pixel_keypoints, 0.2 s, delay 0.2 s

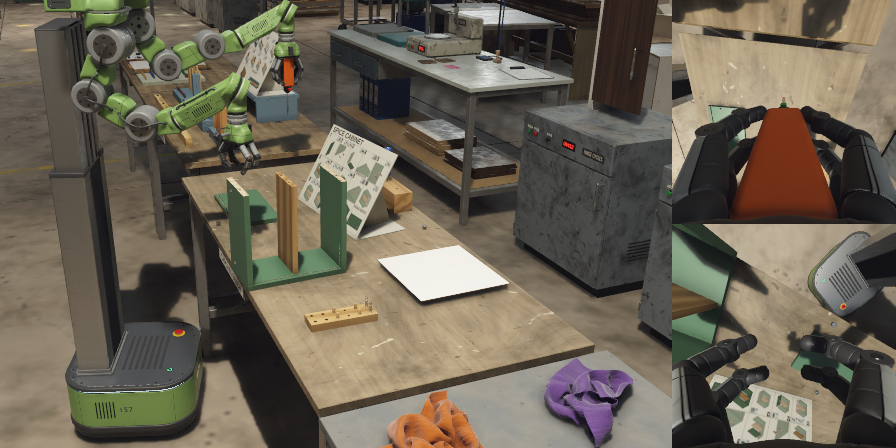R -296 -166 2330, 0 92 39, -77 -25 58, 43, tips 18 -35 137, 18 24 131, -18 26 131, -18 -25 131. L -184 -539 2865, 0 92 38, 90 -16 39, 35, tips 20 24 145, 18 -26 146, -18 -25 146, -18 26 146. Base. Camera 988, 0 -92 -39

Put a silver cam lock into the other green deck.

R408358539413415539407409539t500514495i500496500m500495500r500505500 L450238499455285498446286500t498469485i499544477m499543477r499457478 B500500500
